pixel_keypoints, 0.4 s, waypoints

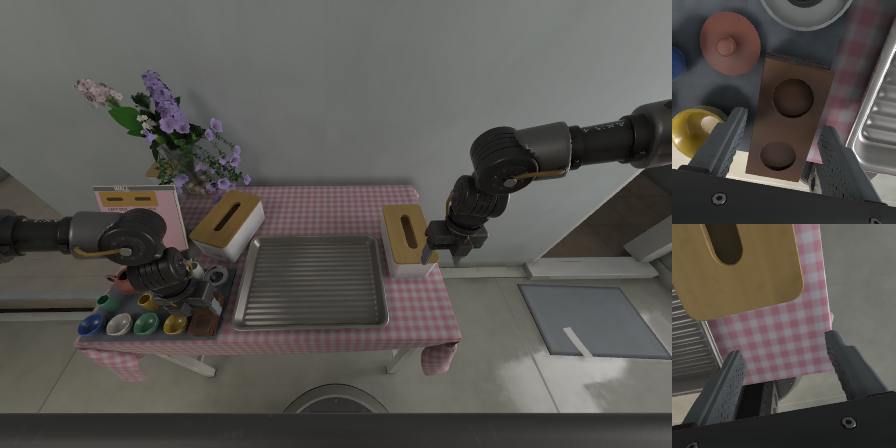R 257 85 603, 0 65 76, 100 -3 3, 68. L -339 220 630, 0 64 77, 100 1 0, 62. Base. Head 0 50. Camera 678, 0 -64 -77

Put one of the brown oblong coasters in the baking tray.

R622504500 L345596500375627500360626500 B500500500 E500500
